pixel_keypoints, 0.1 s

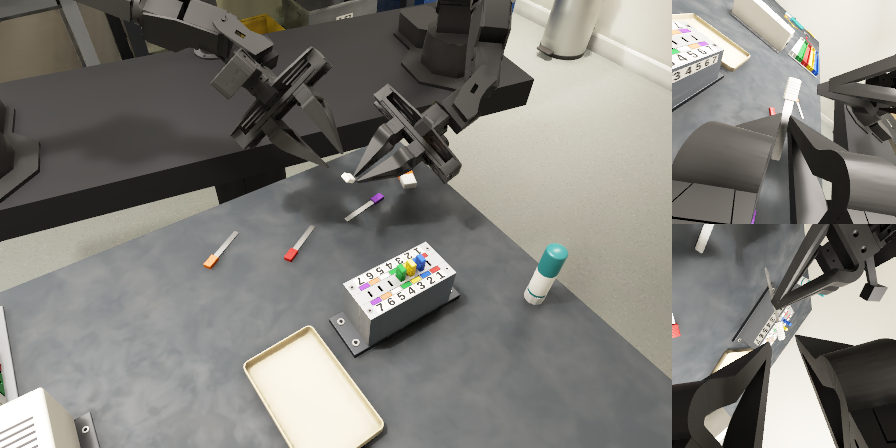R -10 -88 607, 66 75 -4, 71 -64 -29, 24. L 36 -65 642, -79 62 -4, -61 -76 24, 7. Camera 534, -1 -68 -74

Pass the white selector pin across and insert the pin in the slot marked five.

R429289500 L594341505521415499530431502
